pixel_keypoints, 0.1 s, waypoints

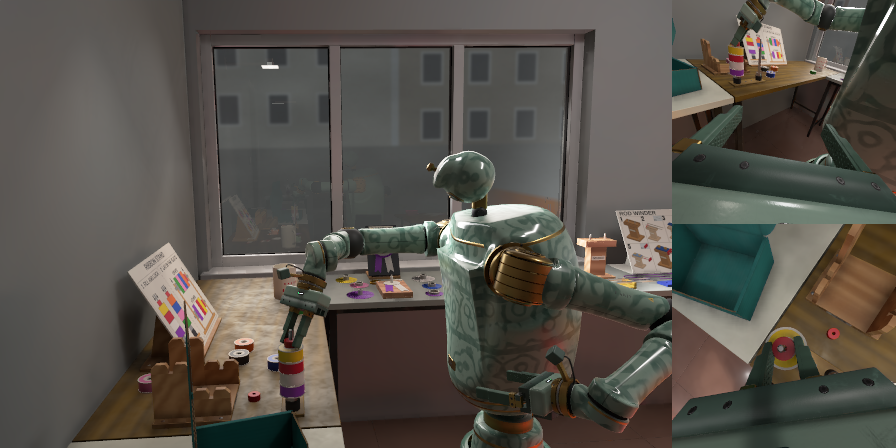R -103 267 1178, -32 91 -27, -77 -9 64, 28. L 329 325 1040, -68 6 73, 73 -7 68, 110. Base. Camera 1419, -2 -99 -14

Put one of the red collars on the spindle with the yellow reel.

R471603498460680503448674498 L718753499675724499642751499 B500500500
